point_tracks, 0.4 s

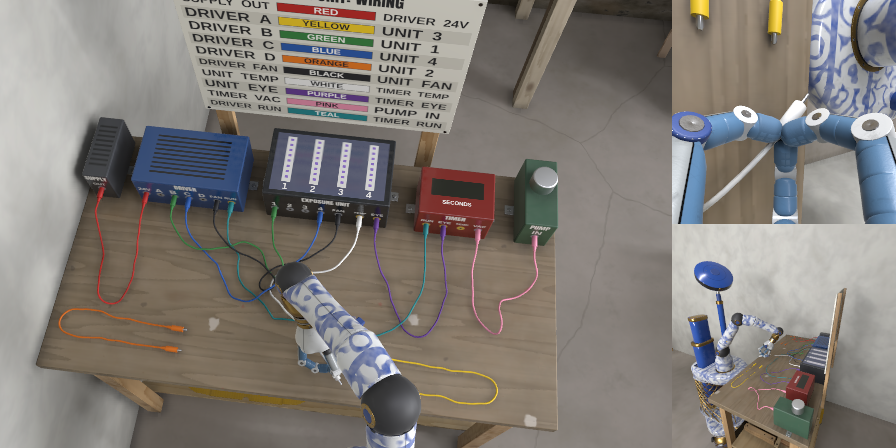R -9 309 1434, 28 80 54, -55 59 -59, 2, tips 0 -10 132, 6 3 130, -8 6 132. Base. Camera 1478, 0 -42 -91
0: (313.9, 328.5, 1.369)
1: (333.6, 365.1, 1.440)
2: (327.8, 372.7, 1.427)
3: (0.000, -0.010, 0.132)
4: (0.006, 0.003, 0.130)
5: (-0.008, 0.006, 0.132)
base: (0.000, 0.000, 0.000)

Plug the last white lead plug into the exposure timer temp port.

0: (335.6, 317.9, 1.339)
1: (344.3, 354.4, 1.419)
2: (337.1, 359.7, 1.410)
3: (0.000, -0.004, 0.129)
4: (0.002, 0.001, 0.128)
5: (-0.001, 0.000, 0.127)
